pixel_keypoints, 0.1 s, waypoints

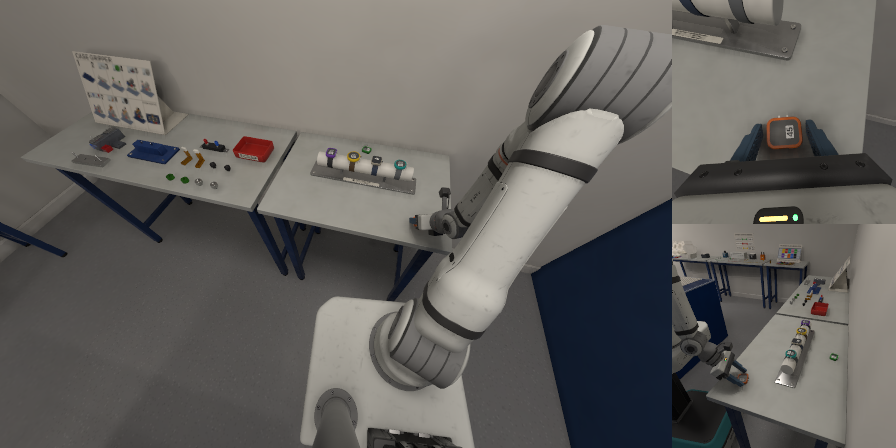R 307 -15 803, -7 -6 100, 99 -8 6, 61. Camera 679, 0 -56 -83

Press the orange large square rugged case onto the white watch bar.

R601495500576493501592491499
